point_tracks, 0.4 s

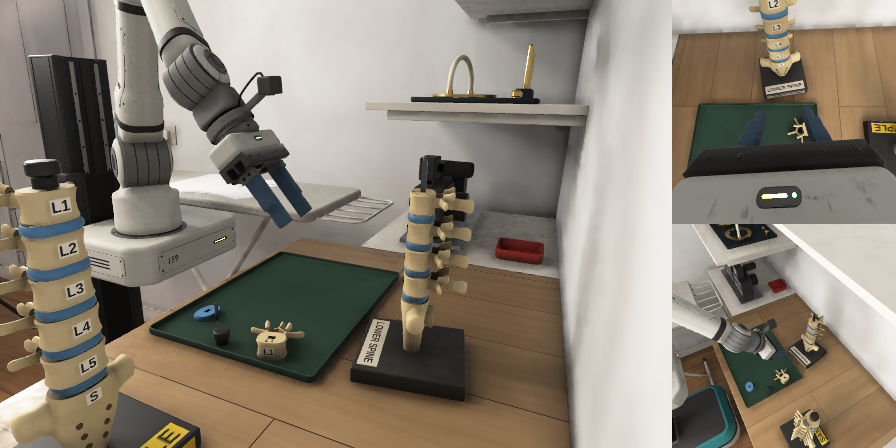R -60 -17 593, 58 81 0, -35 25 -90, 54. Camera 1163, 1 -96 -28
0: (240.1, 139.8, 0.592)
1: (302.3, 204.8, 0.626)
2: (278.6, 217.2, 0.559)

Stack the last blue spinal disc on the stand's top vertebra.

0: (193.7, 177.2, 0.645)
1: (250.7, 238.6, 0.674)
2: (219.3, 252.8, 0.609)
